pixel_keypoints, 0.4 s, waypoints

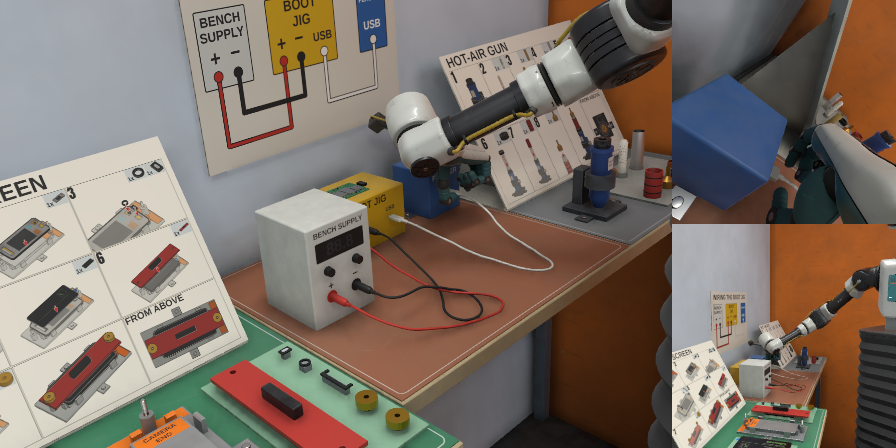R 223 -46 1256, 21 85 49, 72 -47 51, 14, tips 17 27 106, 17 68 108, 6 43 74, -10 40 66, -21 40 59. Base. Camera 514, -9 -91 -40

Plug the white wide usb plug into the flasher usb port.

R592376487597474489607462488t500499500i500500500m500500500r500500500l500500500 B501502464
